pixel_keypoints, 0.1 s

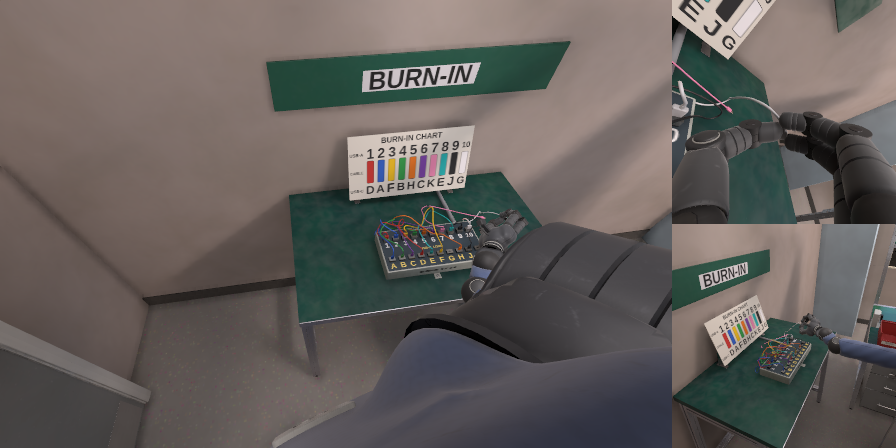R 576 -22 1044, 55 -52 65, 56 -35 -75, 0, tips 0 -13 159, 15 4 159, -15 12 161. Base. Head -35 50. Camera 955, 0 -64 -77

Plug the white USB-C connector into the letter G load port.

R663531479658495483664493486t500507496i500497498m500493496 B500500500 E501500
